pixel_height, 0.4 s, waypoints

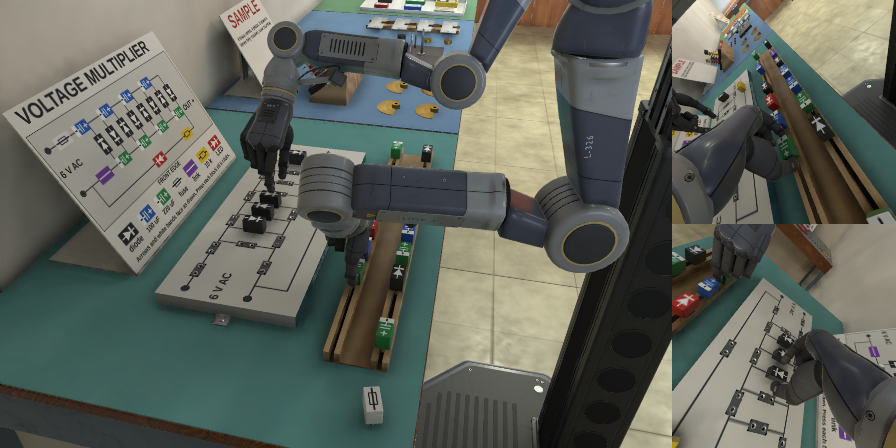R -106 507 878, -1 100 -1, -32 -1 -95, 20, tips 15 22 124, 15 71 126, 6 43 67, -10 40 60, -22 39 55. L 32 545 672, 1 100 1, -24 1 -97, 20, tips 15 -22 124, 15 -71 125, 7 -44 74, -10 -41 66, -21 -39 59. Base. Camera 583, 0 57 82, 100 0 0

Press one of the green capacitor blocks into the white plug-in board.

R324170081502553499502t500499500i500500500m500501506r500501505l501500503 L353242084500485500483t500486497i502514497m500500495r500500495l502500495 B500500500
